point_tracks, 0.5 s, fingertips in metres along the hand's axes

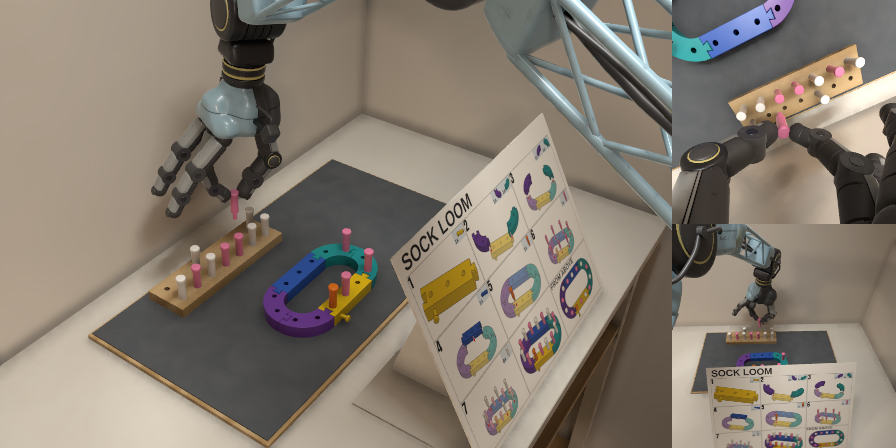R -154 -55 1221, -14 83 54, -87 16 -47, 9, tips 0 -18 176, 30 104 171, 0 15 178, -30 105 171. Base. Camera 823, 2 -81 -59
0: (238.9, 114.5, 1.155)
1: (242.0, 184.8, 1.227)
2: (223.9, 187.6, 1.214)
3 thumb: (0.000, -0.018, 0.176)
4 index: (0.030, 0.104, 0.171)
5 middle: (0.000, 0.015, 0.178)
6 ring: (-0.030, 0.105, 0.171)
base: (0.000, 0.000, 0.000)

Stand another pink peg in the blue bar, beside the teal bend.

0: (301.7, 134.3, 1.134)
1: (298.2, 203.8, 1.207)
2: (285.8, 199.6, 1.210)
3 thumb: (0.000, -0.010, 0.172)
4 index: (0.030, 0.095, 0.175)
5 middle: (0.000, 0.003, 0.174)
6 ring: (-0.030, 0.099, 0.175)
